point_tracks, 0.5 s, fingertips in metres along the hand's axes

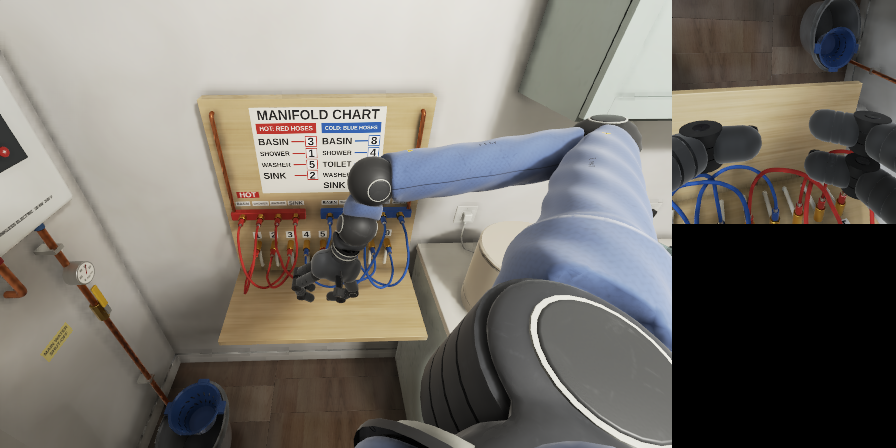R -40 181 776, -31 67 67, -95 -23 -20, 29, tips 0 -26 159, 15 25 160, -15 25 160. Base. Head -48 37. Camera 976, 0 -80 -60
0: (333.5, 267.8, 0.696)
1: (328.3, 296.9, 0.782)
2: (309.4, 293.3, 0.771)
3 thumb: (0.000, -0.026, 0.159)
4 index: (0.015, 0.025, 0.160)
5 middle: (-0.015, 0.025, 0.160)
base: (0.000, 0.000, 0.000)
head: (-0.840, 0.640)

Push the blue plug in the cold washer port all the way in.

0: (341.9, 258.3, 0.719)
1: (337.6, 288.2, 0.804)
2: (319.0, 284.9, 0.795)
4 index: (0.015, 0.026, 0.160)
